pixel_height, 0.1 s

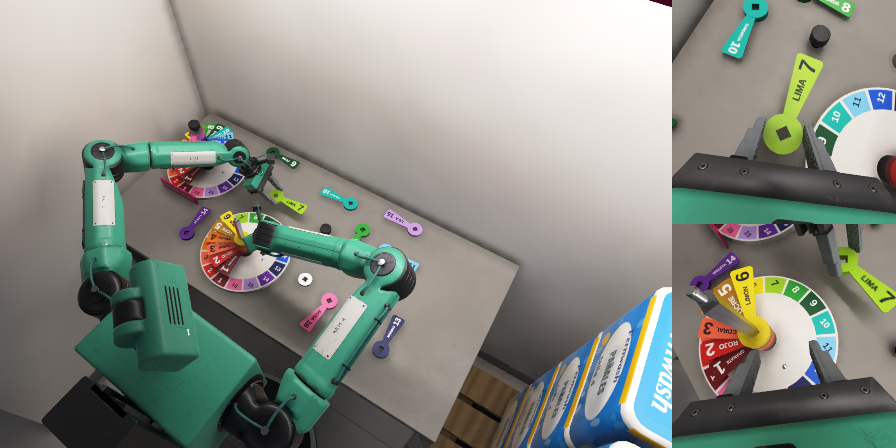R -242 1253 747, -27 84 48, 87 0 50, 64. L -209 1297 942, 51 85 -16, -31 1 -95, 48. Base. Camera 1371, 0 84 54, 100 1 0

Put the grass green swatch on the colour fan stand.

R274235117500526500500 L271194098500468500494 B500500500
